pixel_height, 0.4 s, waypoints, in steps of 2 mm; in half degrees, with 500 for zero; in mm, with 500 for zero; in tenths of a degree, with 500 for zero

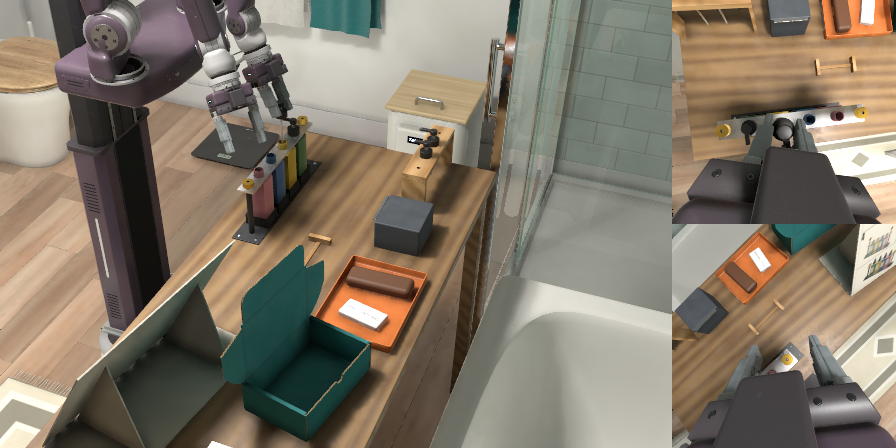R -204 1056 1694, 30 84 -46, -84 1 -54, 69. L -137 1083 1888, 37 88 -29, -63 0 -78, 30. Base. Camera 2145, 0 60 80, 100 0 0

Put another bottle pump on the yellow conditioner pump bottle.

R245142545 L281128504500500500486 B500500500
